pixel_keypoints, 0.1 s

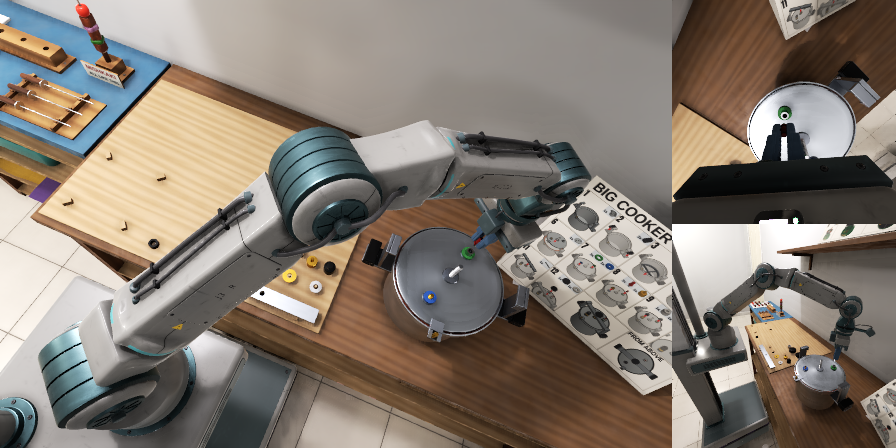R 282 30 719, -11 45 88, 37 84 -39, 7. Base. Camera 1626, 11 -45 -88

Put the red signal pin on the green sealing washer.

R676479505641517503647530507 B500500500
